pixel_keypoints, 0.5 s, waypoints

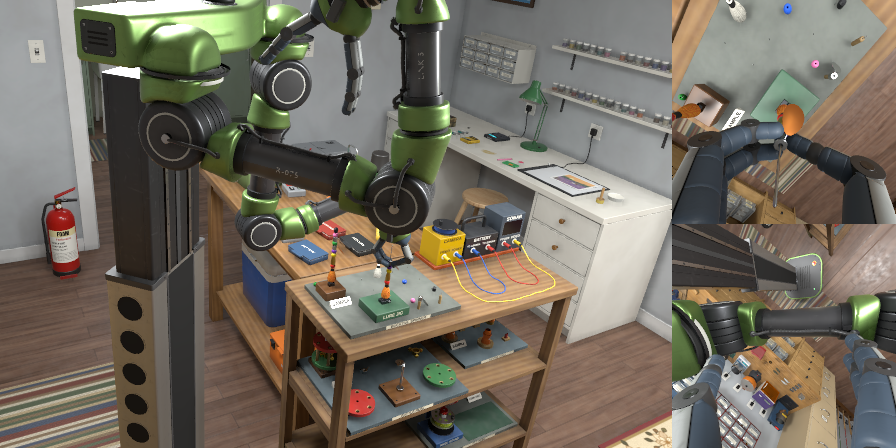R -41 -220 922, -43 77 47, 86 51 -4, 126, tips 0 -75 145, 12 74 147, -12 74 147. L 157 121 1737, -7 86 50, 87 30 -40, 1, tips 0 10 129, 12 -9 131, -12 -8 130. Base. Camera 1884, 8 -90 -44

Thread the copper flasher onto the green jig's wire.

R507174500432249501513319501t500500500 L558508500558564499548558501t500506500i500494500m500494500 B500500500
